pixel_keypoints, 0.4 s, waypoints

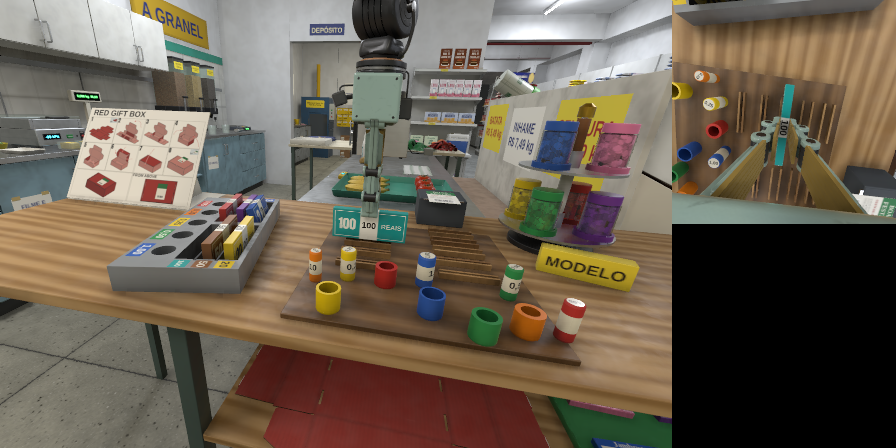R 72 -40 625, -3 94 35, 20 -33 92, 15. Camera 275, 4 -94 -34

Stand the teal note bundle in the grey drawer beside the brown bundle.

R518319437513418452516416430
